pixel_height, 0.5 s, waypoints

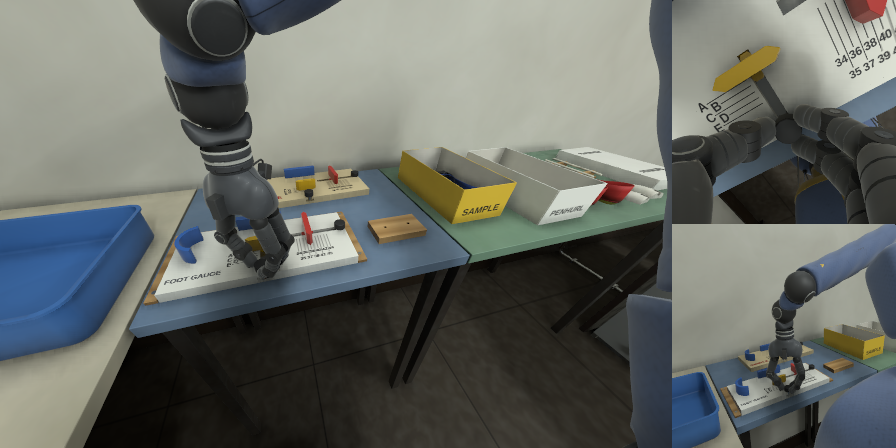R -140 291 288, 0 100 0, 94 0 -33, 13, tips 0 -18 176, 15 18 177, -15 18 178. Base. Camera 335, 0 59 81, 100 0 0

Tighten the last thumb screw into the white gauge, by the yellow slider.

R260259044501609500487t500513495i500492497m500490497 B500500500
